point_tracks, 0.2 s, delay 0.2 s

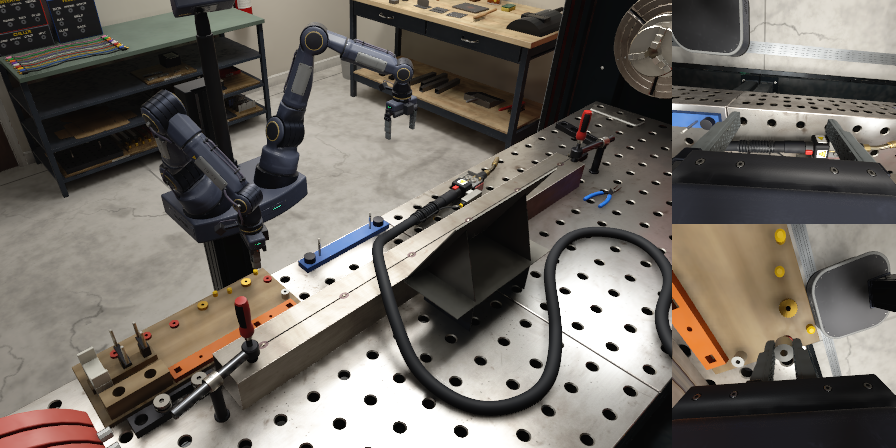R -238 112 1612, 2 81 59, -42 -53 74, 21. L 232 -336 1958, 3 81 59, 77 -39 50, 110. Base. Camera 1988, -2 -81 -59
0: (250.3, 228.3, 1.542)
1: (256.8, 264.8, 1.597)
2: (252.6, 256.7, 1.628)
10: (400.8, 98.2, 1.888)
11: (411.9, 124.3, 1.991)
12: (386.2, 135.2, 1.925)
base: (0.000, 0.000, 0.000)

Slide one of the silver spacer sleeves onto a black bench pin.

0: (279.6, 210.9, 1.579)
1: (284.1, 245.1, 1.643)
2: (281.8, 241.4, 1.658)
10: (400.9, 98.3, 1.888)
11: (411.9, 124.4, 1.991)
12: (386.2, 135.3, 1.925)
